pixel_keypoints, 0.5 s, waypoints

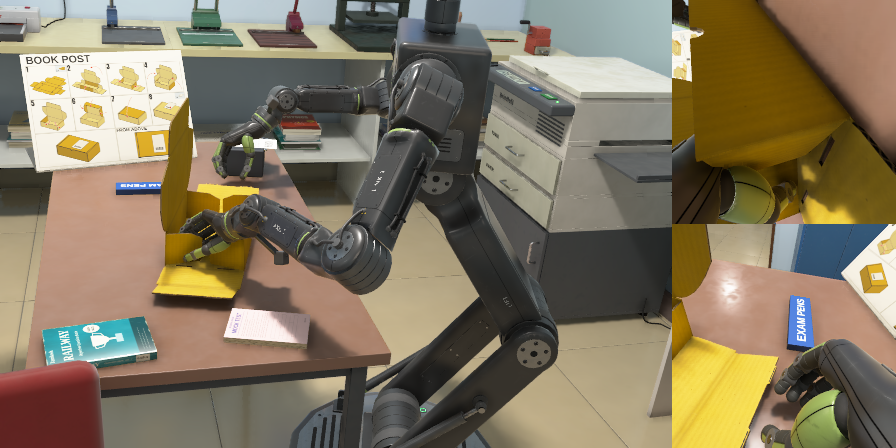R -252 -124 1977, -8 100 -5, -100 -9 -3, 31, tips 15 24 124, 21 70 125, 4 70 125, -13 71 122, -28 73 110. L -298 67 1634, -81 56 15, 7 35 -93, 0, tips 14 -44 122, 16 -57 125, 5 -55 124, -13 -50 121, -28 -54 109. Base. Camera 762, 8 -91 -40

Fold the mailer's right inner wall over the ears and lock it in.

R401351501410425500386423502t500500500i500500500m500500500r500500500l500500500 L401510503353560501354555501t506472484i504519492m500507496r500502499l500500500
